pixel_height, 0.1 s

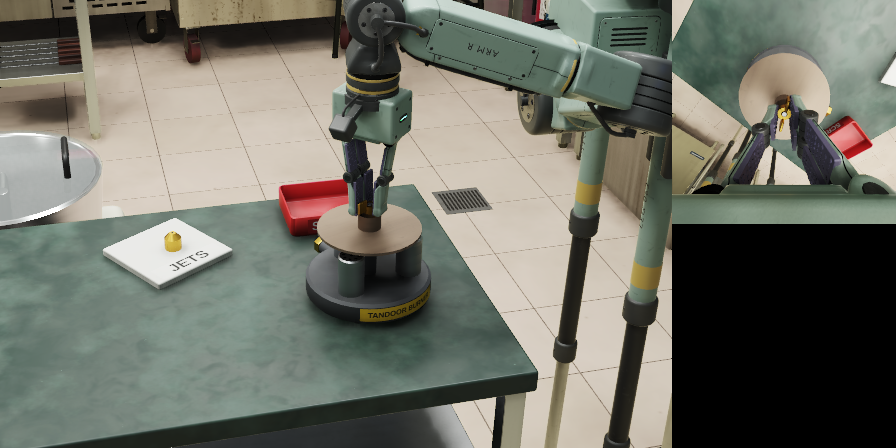R 46 664 1240, 0 100 0, -86 0 50, 14. Base. Camera 803, 0 49 87, 100 0 0

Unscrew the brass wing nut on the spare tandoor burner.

R369199137500445500486
